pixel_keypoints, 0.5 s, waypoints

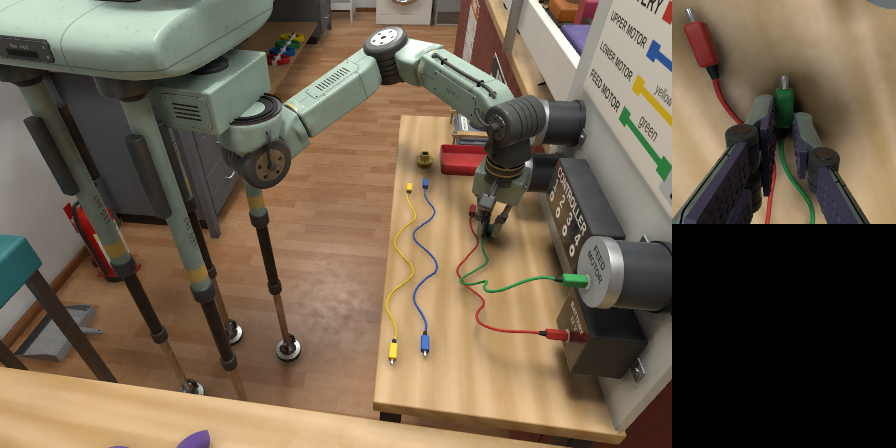R 309 6 855, 10 69 72, 83 34 -44, 12. Base. Camera 598, -4 -76 -65

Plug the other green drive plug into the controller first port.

R668384424656461427664469426 B500500500
